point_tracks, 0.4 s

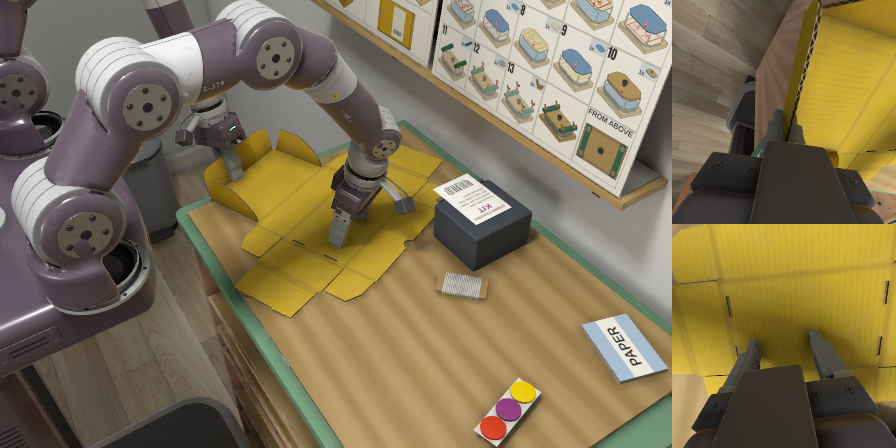R 22 3 1175, -18 63 75, 51 -60 62, 71. L -204 -101 1317, 24 80 55, 78 18 -60, 8. Base. Camera 814, -6 -74 -67
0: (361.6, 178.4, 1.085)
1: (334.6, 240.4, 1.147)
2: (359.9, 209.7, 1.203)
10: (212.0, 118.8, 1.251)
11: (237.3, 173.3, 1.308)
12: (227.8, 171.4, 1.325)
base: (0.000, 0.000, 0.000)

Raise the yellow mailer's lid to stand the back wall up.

0: (361.5, 182.3, 1.090)
1: (333.8, 243.1, 1.153)
2: (359.1, 212.4, 1.209)
10: (217.6, 120.6, 1.245)
11: (243.1, 175.2, 1.302)
12: (236.2, 174.1, 1.315)
base: (0.000, 0.000, -0.001)
